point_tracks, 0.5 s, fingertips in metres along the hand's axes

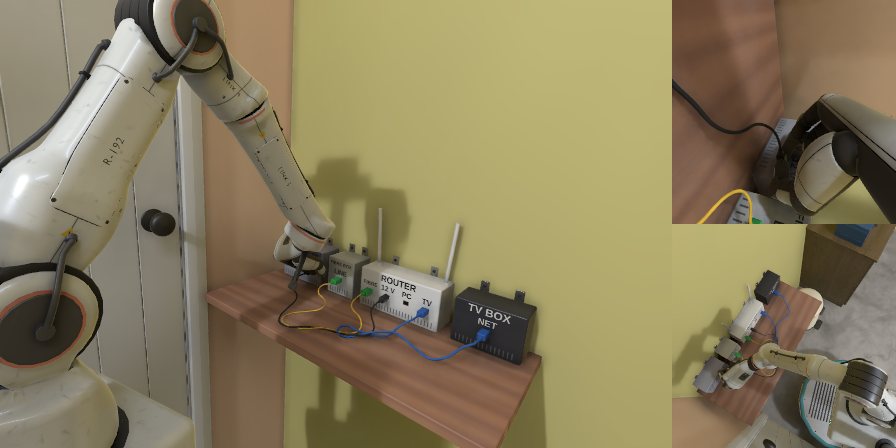R -66 129 1009, 41 50 77, -82 -18 55, 0, tips 26 51 154, 26 80 156, 9 65 88, -14 62 79, -31 60 72. Base. Camera 1228, 5 -97 -23
0: (289.2, 250.6, 0.917)
1: (314.0, 270.6, 1.003)
2: (308.3, 268.8, 1.014)
3 thumb: (0.026, 0.051, 0.154)
4 index: (0.026, 0.080, 0.156)
5 middle: (0.009, 0.065, 0.088)
6 ring: (-0.014, 0.062, 0.079)
7 little: (-0.031, 0.060, 0.072)
base: (0.000, 0.000, 0.000)

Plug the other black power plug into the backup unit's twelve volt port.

0: (290.7, 250.0, 0.921)
1: (315.2, 269.9, 1.007)
2: (309.6, 268.2, 1.018)
3 thumb: (0.029, 0.073, 0.142)
4 index: (0.031, 0.059, 0.143)
5 middle: (0.009, 0.064, 0.088)
6 ring: (-0.015, 0.062, 0.079)
7 little: (-0.032, 0.061, 0.071)
